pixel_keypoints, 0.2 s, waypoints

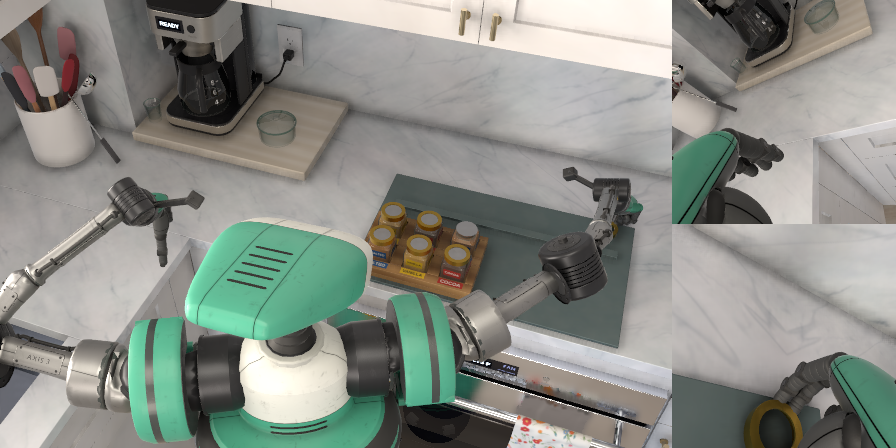R 623 8 1737, 1 71 70, 67 -52 52, 47, tips 15 17 124, 24 80 125, 6 79 125, -10 40 64, -21 39 58. L -331 27 1457, 2 71 70, 11 70 -71, 96, tips 15 12 123, 21 -106 124, 4 -106 125, -13 -107 122, -28 -104 102. Base. Camera 1258, -2 -71 -70

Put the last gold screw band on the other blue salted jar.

R765429480749499482756478481t500512499i499493500m500493499r500500495l501500496 L317451500
